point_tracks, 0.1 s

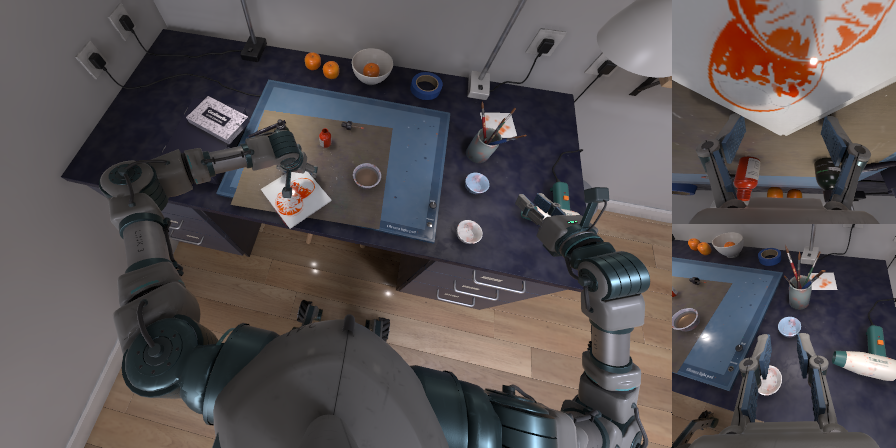R 435 -49 637, -5 -61 79, 100 -5 3, 30. L -115 -167 911, 6 7 100, -98 -16 7, 84. Base. Head 12 67. Camera 1543, 0 -38 -92
0: (568.5, 235.6, 0.542)
1: (519.9, 201.3, 0.636)
2: (542.0, 200.3, 0.637)
10: (290.7, 159.1, 0.791)
11: (282.7, 167.9, 0.914)
12: (314.8, 172.8, 0.907)
base: (0.000, 0.000, 0.000)
head: (0.214, 1.175)

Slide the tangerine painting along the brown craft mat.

10: (288.7, 165.5, 0.784)
11: (280.9, 173.7, 0.907)
12: (313.3, 178.7, 0.899)
